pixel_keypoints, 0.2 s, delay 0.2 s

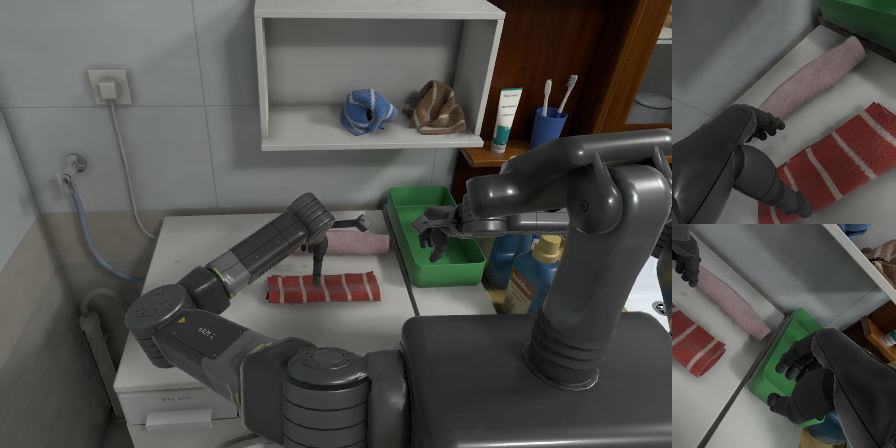R 194 53 1038, -7 71 70, -22 -69 69, 26, tips 15 27 125, 21 67 126, 4 67 125, -12 68 122, -28 70 109. L -44 86 1107, -3 81 58, 5 58 -81, 94, tips 15 8 124, 21 -102 126, 4 -101 125, -12 -102 122, -28 -101 104. Base. Camera 786, 3 -82 -58

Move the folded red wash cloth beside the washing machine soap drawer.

R625480465613554473606532469t500500500i500501500m500501500r500500500l501500500 L490498499490590501488543496t500499500i500500500m500500501r500501500l500500500 B500500500
